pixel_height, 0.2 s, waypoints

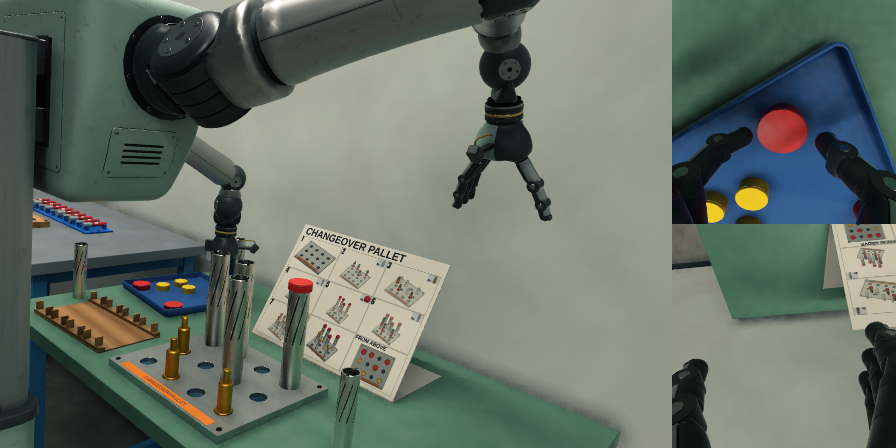R 300 98 942, 23 94 27, -75 0 66, 126, tips 0 -75 145, 23 74 147, 0 74 147, -23 74 147. L -270 485 1505, -1 100 0, 15 1 -99, 52, tips 0 36 145, 23 -103 129, 0 -34 147, -23 -102 129. Base. Camera 524, 2 18 98, 99 -12 0

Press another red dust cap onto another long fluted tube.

R501202426500500500500i500500500m500500500 L220289025500500500497t500498500i500499499m500502500r500499500
